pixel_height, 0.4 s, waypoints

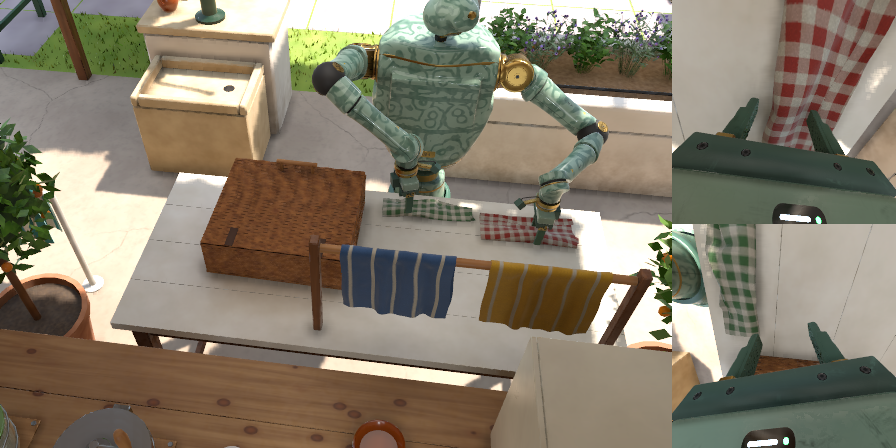R 209 1333 1339, 6 100 0, 19 -1 -98, 65. L 625 1438 1305, 0 100 0, 14 0 99, 68. Base. Camera 1474, 0 73 68, 100 0 0

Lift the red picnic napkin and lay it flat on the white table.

L534236012500500500500 B500500500
